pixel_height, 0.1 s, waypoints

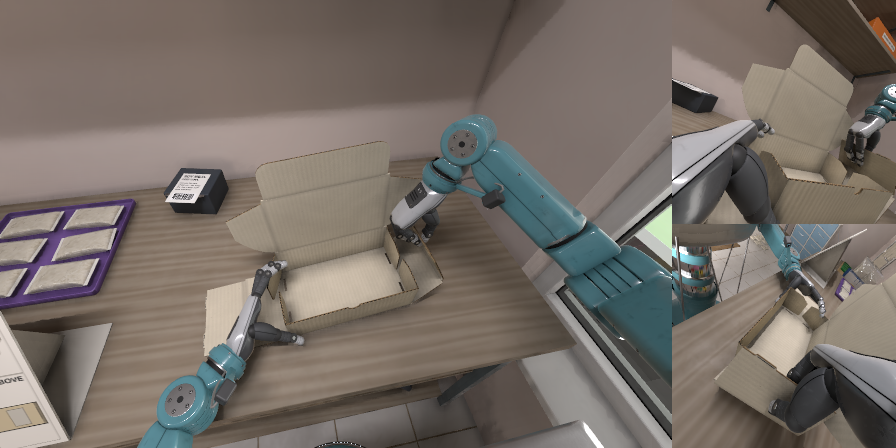R 165 446 360, 31 95 4, -94 31 -12, 0, tips 15 33 122, 21 44 123, 5 46 123. L -69 494 244, 90 23 36, 30 26 -92, 96, tips -22 12 113, 21 -129 107, 0 -139 102. Base. Head -11 48. Camera 557, 0 74 67, 100 0 0

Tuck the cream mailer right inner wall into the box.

R417240103498500514500t501508498i499494497m500497499 L299304057497500498500t501498501i500500500m491504502 B500500500 E500500
